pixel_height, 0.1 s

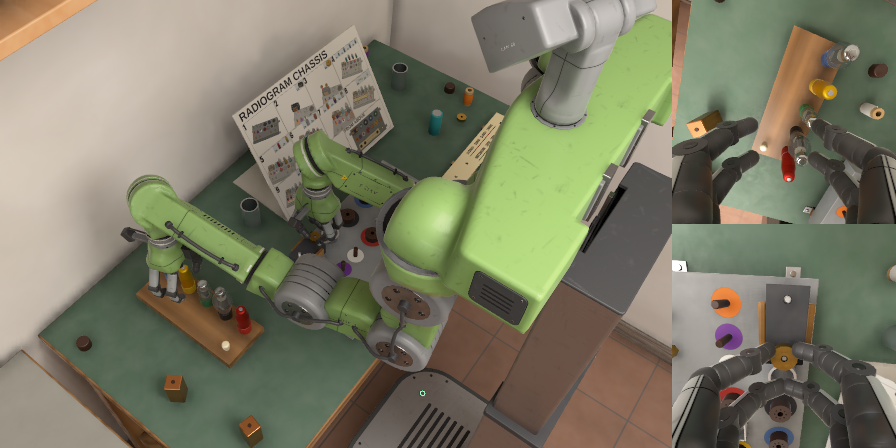R -30 1218 862, 0 100 0, -84 0 55, 14, tips 19 -15 145, 18 15 145, -18 4 141, -18 -5 141. L -300 1157 704, 0 100 0, 31 -1 95, 50, tips 18 33 147, 18 -33 147, -18 -33 147, -18 33 147. Base. Camera 1341, 1 81 59, 100 -1 0

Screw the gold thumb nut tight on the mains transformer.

R317231122500500500486t500499500i500500501m500499500r500501500 L179278184500500500501t500500500i500500500m500500500r500500500 B500500500
